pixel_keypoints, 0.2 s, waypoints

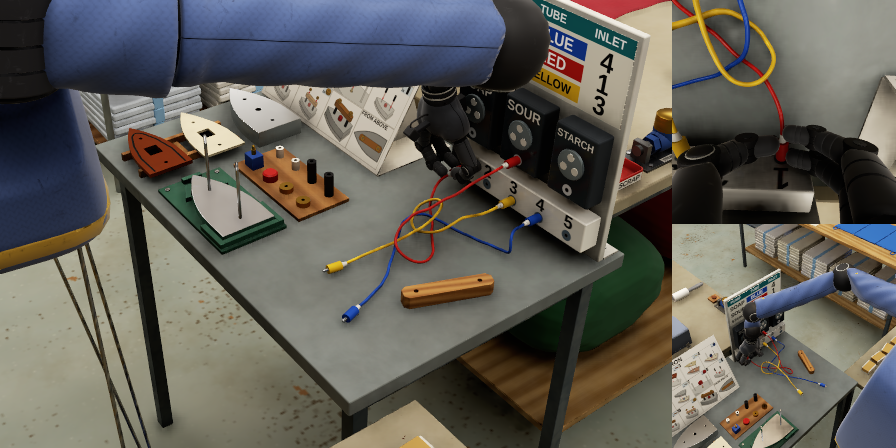R 216 -97 1759, 20 71 67, -56 -49 67, 5, tips 0 -17 160, 15 8 161, -15 13 161. Camera 1827, 0 -81 -59

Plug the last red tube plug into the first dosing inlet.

R611345503622422504614415502t500518488i500486492m500485491
